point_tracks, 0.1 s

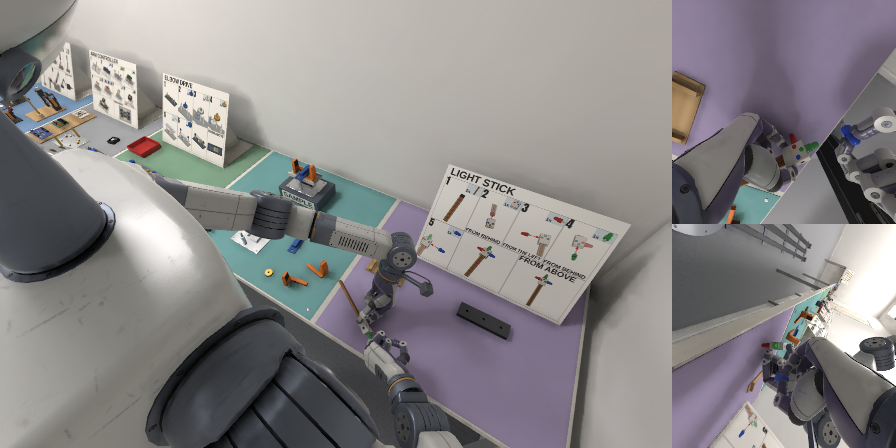R 132 270 721, 41 -40 82, -91 -9 41, 0, tips 17 34 106, 19 55 108, 6 45 63, -10 43 56, -22 42 51. L 75 255 797, -68 73 2, -44 -39 -81, 16, tips 15 -24 124, 15 -65 126, 7 -45 65, -10 -42 58, -21 -41 53. Base. Camera 810, -5 -65 -76
0: (374.7, 377.4, 0.623)
1: (394.2, 337.2, 0.717)
2: (385.9, 335.1, 0.726)
3: (0.017, 0.034, 0.106)
4: (0.019, 0.055, 0.108)
5: (0.006, 0.045, 0.063)
6: (-0.010, 0.043, 0.056)
7: (-0.022, 0.042, 0.051)
10: (394.8, 286.6, 0.795)
11: (361.0, 318.5, 0.783)
12: (365.9, 320.4, 0.811)
13: (0.015, -0.024, 0.124)
14: (0.015, -0.065, 0.126)
15: (0.007, -0.045, 0.065)
16: (-0.010, -0.042, 0.058)
17: (-0.021, -0.041, 0.053)
base: (0.000, 0.000, 0.000)

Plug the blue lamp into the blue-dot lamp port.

0: (358.8, 371.2, 0.633)
1: (376.1, 328.0, 0.727)
2: (368.1, 327.3, 0.735)
3: (0.018, 0.041, 0.103)
4: (0.020, 0.049, 0.104)
7: (-0.021, 0.042, 0.051)
10: (394.8, 286.6, 0.795)
11: (362.1, 318.9, 0.789)
12: (364.9, 320.0, 0.806)
13: (0.016, -0.030, 0.123)
14: (0.016, -0.060, 0.125)
16: (-0.010, -0.042, 0.057)
